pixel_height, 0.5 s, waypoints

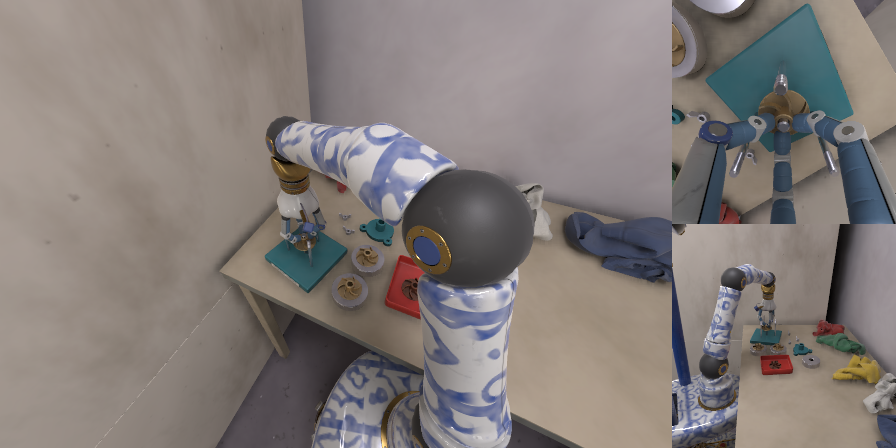R -82 464 400, 0 100 1, -98 0 18, 13, tips 0 -18 146, 15 9 145, -7 2 144. Base. Camera 553, 0 73 68, 100 0 0

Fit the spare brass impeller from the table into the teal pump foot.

R304242049500500500488t501512494i491487492m503497498 B500500500
